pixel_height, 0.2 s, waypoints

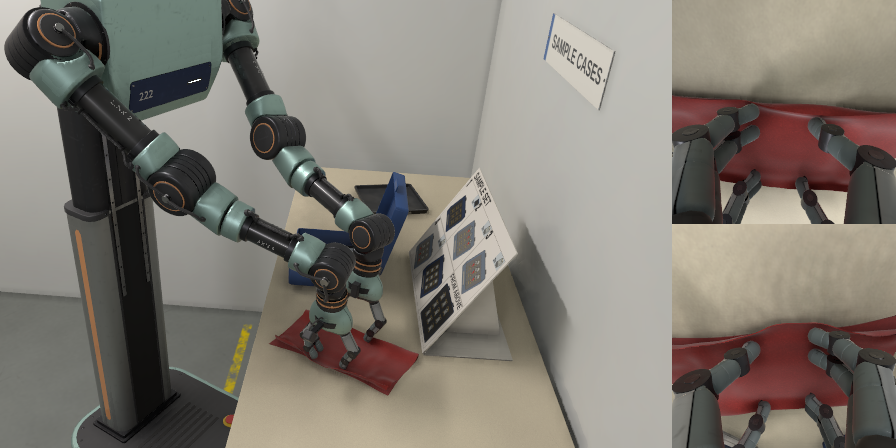R 32 824 965, 3 99 13, -85 -5 52, 47, tips 0 -33 145, 12 31 147, -12 32 147. L 85 823 1051, -8 99 -7, 86 4 -50, 48, tips 0 33 145, 12 -32 146, -12 -32 146. Base. Camera 845, 3 47 88, 100 -5 0

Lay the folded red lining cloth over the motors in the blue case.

R329355019499500500501t500500500i500500500m500500500 L354329020500501499501t500500500i500500500m500500500 B500500500
